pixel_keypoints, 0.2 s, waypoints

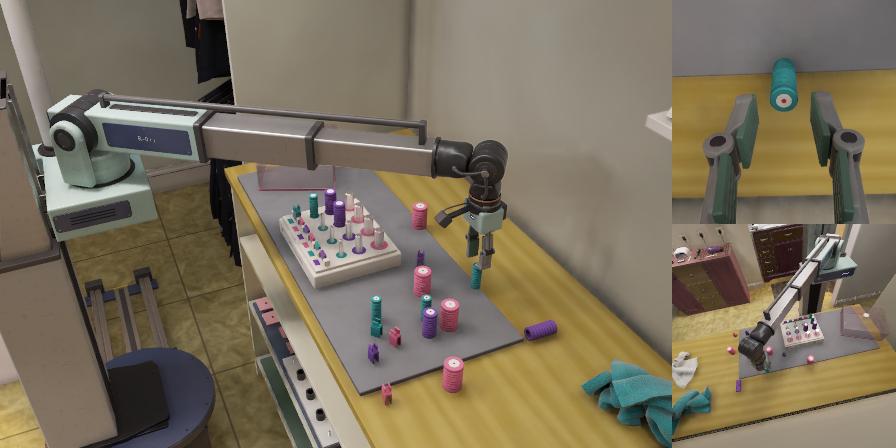R 304 69 1465, 3 82 57, -37 -52 77, 37. Base. Camera 1854, -3 -82 -57

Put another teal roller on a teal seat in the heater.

R644490509647570509633548508 B500500500
